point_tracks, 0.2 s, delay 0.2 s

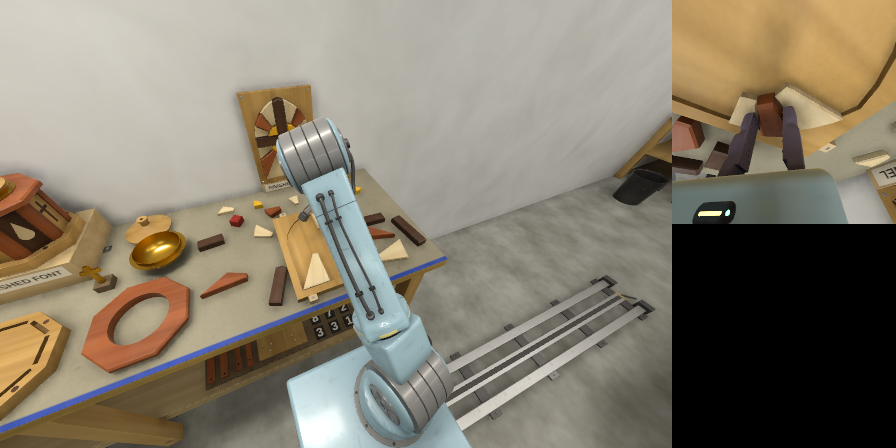R -46 -14 828, 0 71 70, -92 -27 28, 30. Base. Head -22 45. Camera 1456, 0 -71 -71
0: (320.6, 191.8, 0.744)
1: (328.5, 221.0, 0.821)
2: (315.8, 217.3, 0.835)
base: (0.000, 0.000, 0.000)
head: (-0.391, 0.783)

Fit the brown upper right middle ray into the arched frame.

0: (320.7, 191.9, 0.746)
1: (330.6, 221.6, 0.821)
2: (314.0, 216.8, 0.839)
